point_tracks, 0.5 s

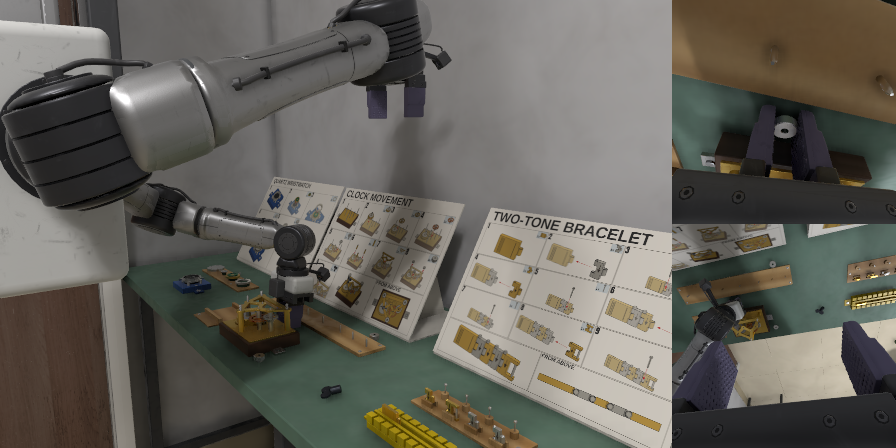R 108 -207 1000, 2 98 17, 54 14 -83, 94. L -102 209 1179, -8 99 10, 62 13 -78, 18. Base. Camera 424, -2 -98 -17
0: (394.1, 42.3, 0.979)
1: (375.2, 111.4, 1.047)
2: (414.6, 109.3, 0.953)
10: (292.0, 265.1, 1.167)
11: (292.9, 322.0, 1.164)
12: (283.1, 317.3, 1.194)
base: (0.000, 0.000, 0.000)

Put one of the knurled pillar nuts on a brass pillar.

0: (394.1, 42.3, 0.979)
1: (375.2, 111.5, 1.047)
2: (414.6, 109.4, 0.953)
10: (291.5, 253.7, 1.163)
11: (290.0, 309.8, 1.167)
12: (284.8, 307.4, 1.183)
